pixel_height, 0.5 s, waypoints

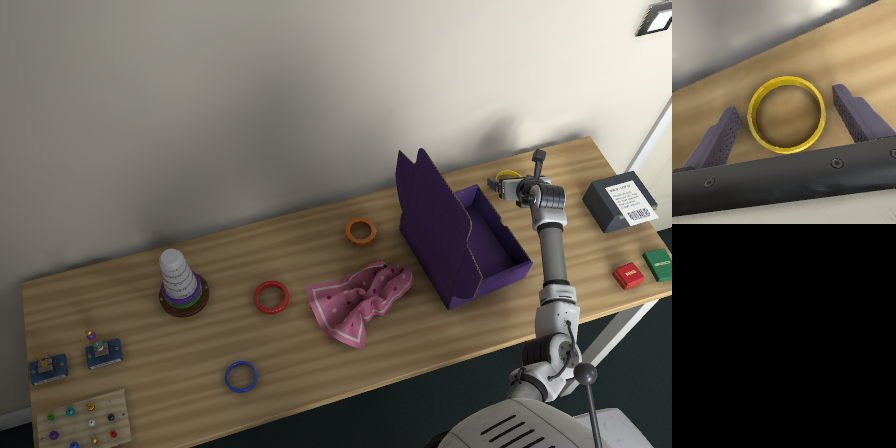R 465 1341 1009, -10 68 73, 99 1 12, 92. Base. Camera 1359, 1 84 55, 100 -2 0

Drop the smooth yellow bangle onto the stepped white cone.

R509180016500500500469
